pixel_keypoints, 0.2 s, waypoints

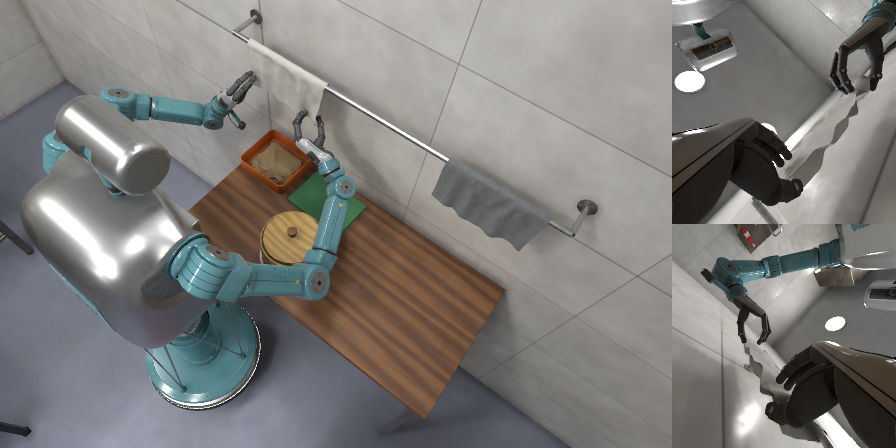R -70 -302 1319, 8 -97 21, -89 -16 -42, 29, tips 15 26 124, 21 69 125, 4 70 125. L -245 -430 1364, 75 -62 -21, 2 -29 96, 30, tips 15 -25 124, 21 -69 125, 4 -69 126. Base. Camera 1372, 6 -50 -87

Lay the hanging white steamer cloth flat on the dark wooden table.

R472401501481345500469340502t500502499i500495500m500495500 L388324502418283499415282505t500497500i500505500m500506500 B500500500
